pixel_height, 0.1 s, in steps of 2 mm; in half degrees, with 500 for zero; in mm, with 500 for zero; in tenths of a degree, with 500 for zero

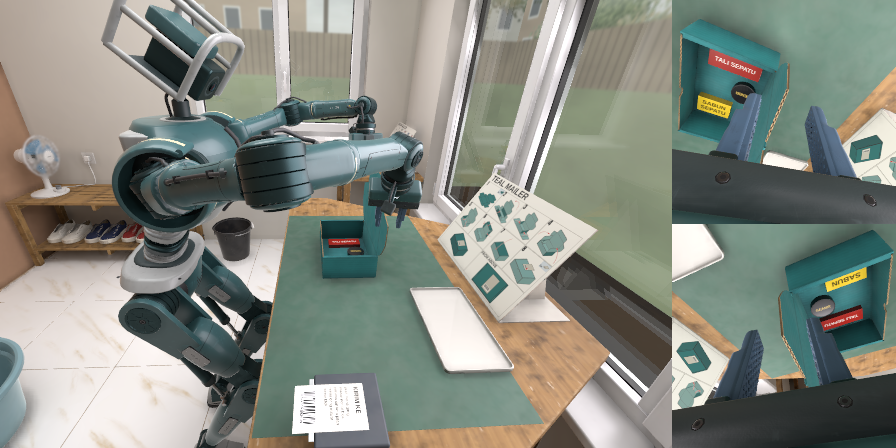R 140 321 671, 3 92 40, -100 -1 9, 40. L 113 299 1054, 4 98 -20, 97 1 25, 40. Base. Camera 1329, 1 44 90, 100 -3 0

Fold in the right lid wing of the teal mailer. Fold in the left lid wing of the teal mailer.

R387222500500500500500 L364170511500500500500 B500500500
